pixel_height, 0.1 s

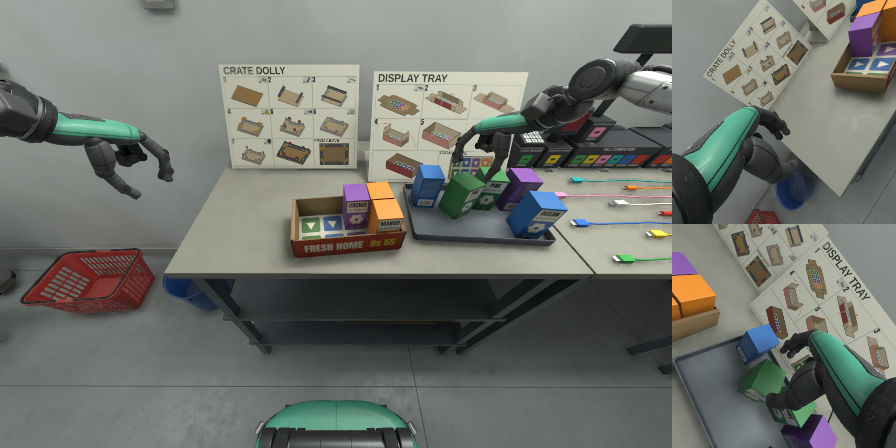R 319 293 451, -1 100 -1, -46 0 89, 68, tips 15 5 125, 24 88 125, 7 88 125, -10 40 66, -21 39 60. L -341 250 331, 0 100 0, -44 0 -90, 42, tips 15 -19 124, 24 -75 125, 7 -75 125, -10 -40 66, -21 -39 59. Base. Head 0 38. Camera 437, 0 74 67, 100 0 0

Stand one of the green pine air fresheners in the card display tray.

R474164143500504499501t500500500i500500500m500500500r500500500l500501499 L148182187t500500500i500500500m500500500r500500499l501500500 B500500500
